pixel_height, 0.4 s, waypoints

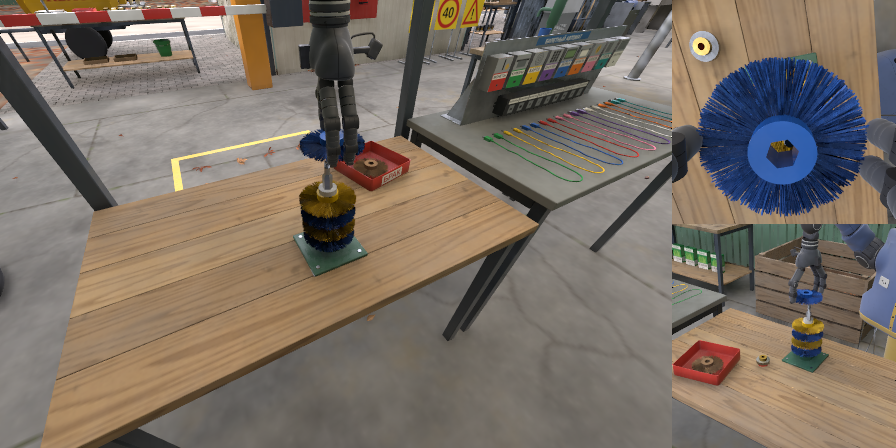R -7 233 501, 1 100 0, 22 0 -98, 120, tips 0 -72 177, 15 70 178, -15 69 178. Camera 536, 0 68 73, 100 0 0

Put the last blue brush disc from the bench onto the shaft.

R325140297500500501485t500524501i500481501m500479501
